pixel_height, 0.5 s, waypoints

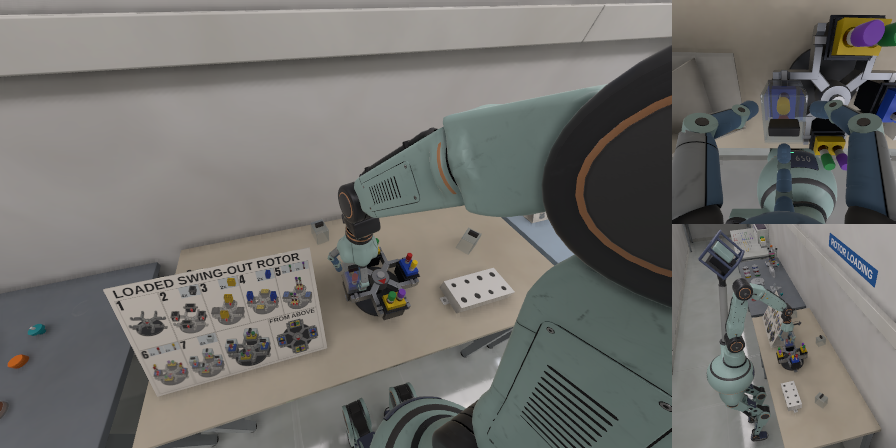R 50 520 319, 0 100 1, 97 0 -25, 66, tips 0 -41 147, 36 21 146, -35 20 147. Base. Camera 683, 0 73 69, 100 0 0

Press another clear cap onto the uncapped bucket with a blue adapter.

R382252199500520501502t500499500i500500500m499500500 B500500500
